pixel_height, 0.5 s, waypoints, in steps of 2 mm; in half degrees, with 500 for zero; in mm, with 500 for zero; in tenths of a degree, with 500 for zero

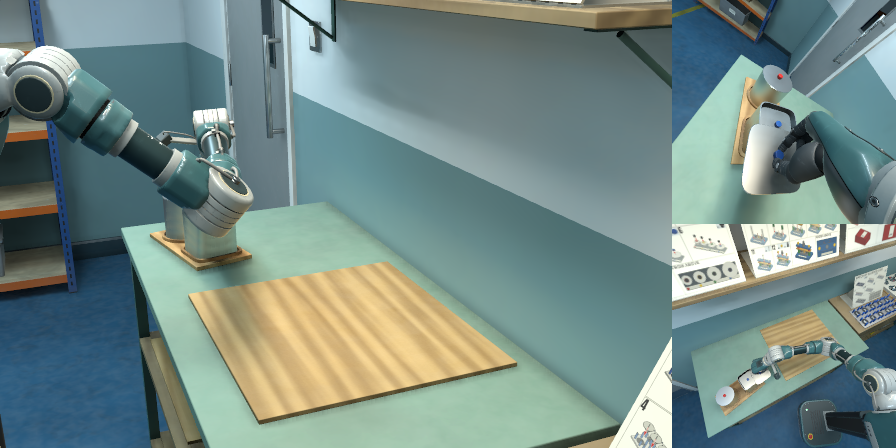R -295 526 1760, 0 100 0, -14 0 99, 4, tips 15 33 124, 16 58 125, 7 45 63, -10 43 56, -22 42 51. Base. Camera 1510, -1 32 95, 100 2 0

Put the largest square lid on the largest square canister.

R207193490501495500497t501513496i502487495m500500500r500500500l500500500 B500500500
